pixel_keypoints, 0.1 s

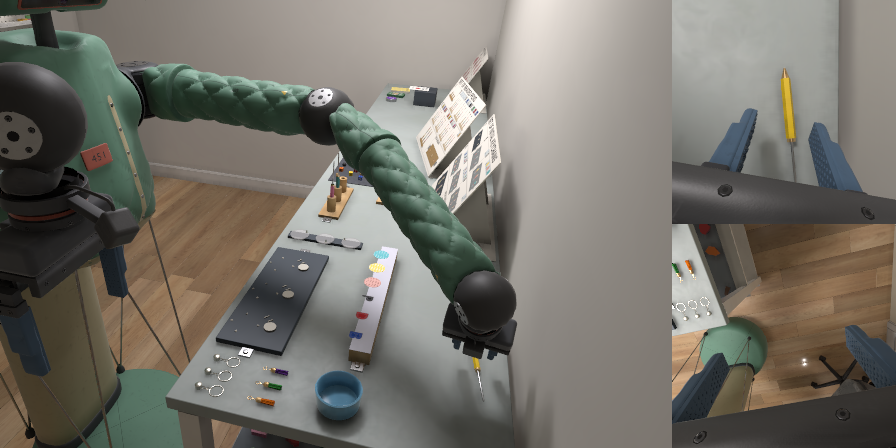R -260 97 494, -5 87 49, -23 47 -86, 110. L 253 226 890, 16 54 83, 92 23 -33, 50. Base. Camera 1526, 4 -87 -48

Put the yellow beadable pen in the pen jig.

R217485501284587500197708500 L642645502656690502617672501 B500500500
